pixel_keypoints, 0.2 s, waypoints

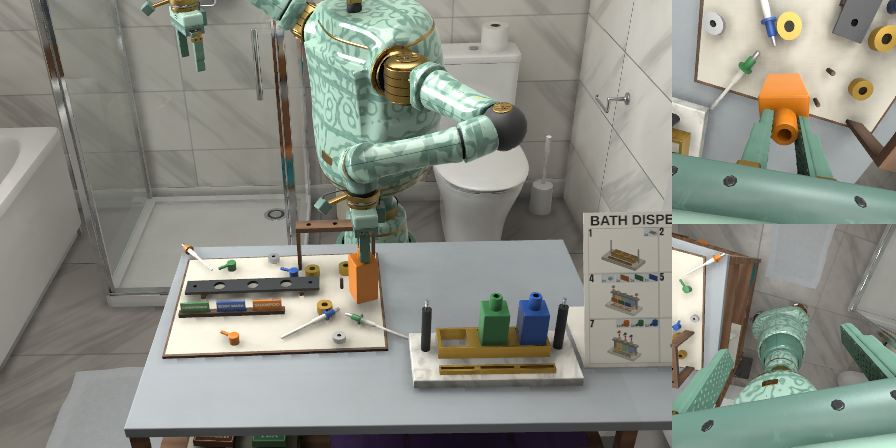R -348 -400 1830, 4 85 53, -47 -45 76, 110. L 58 59 1583, 4 85 53, -10 -53 84, 23. Base. Camera 1032, -3 -85 -53

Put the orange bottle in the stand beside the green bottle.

L525465499526532496528545501 B500500500
